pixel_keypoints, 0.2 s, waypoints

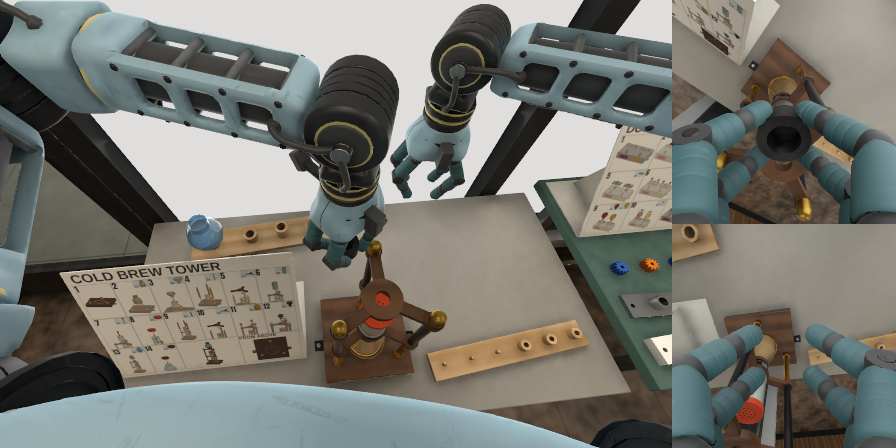R 143 -69 507, 0 52 85, 100 2 -1, 30, tips 18 -23 131, 19 23 131, -19 23 131, -19 -23 131. L 13 28 427, 0 51 86, 72 -59 36, 16, tips 19 16 130, 19 -16 131, -19 -17 131, -19 17 131. Base. Camera 776, 0 -52 -85

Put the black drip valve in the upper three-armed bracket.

R604354500567438500600438500t500499500i500500500m500500500r500501500 L556491378547557402536573413t499491497i500515494m500517493r500485494 B500500500
